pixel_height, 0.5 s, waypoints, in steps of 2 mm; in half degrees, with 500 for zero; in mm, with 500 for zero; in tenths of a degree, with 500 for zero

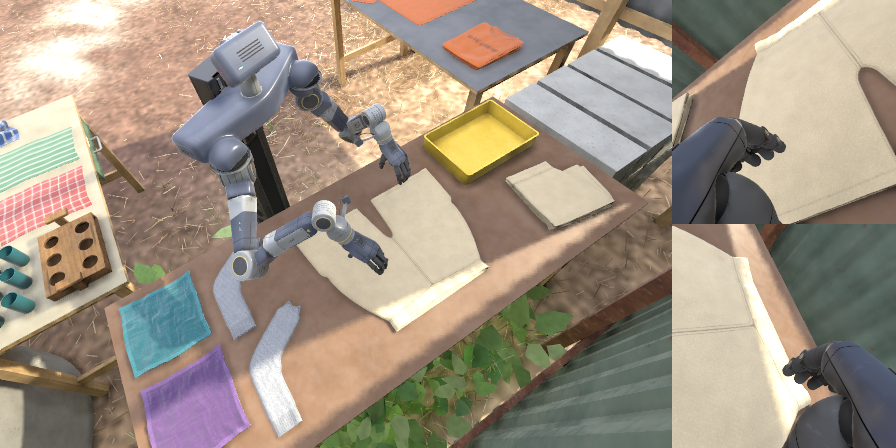R 7 1001 499, 0 100 -6, 94 -2 -34, 94, tips 15 -8 124, 21 101 125, 4 102 125, -12 102 122, -28 102 104. L 119 1052 890, 0 100 1, -65 -1 76, 92, tips 15 6 125, 21 -100 126, 4 -101 125, -12 -101 122, -27 -98 106. Base. Camera 1959, -8 84 54, 100 9 0

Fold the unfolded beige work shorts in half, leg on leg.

R372269469492480500481t500516502i500491502m500494500r500495500l500496502 L377184455499537500492t500498500i500504500m500506500r500505500l499500500 B500500500
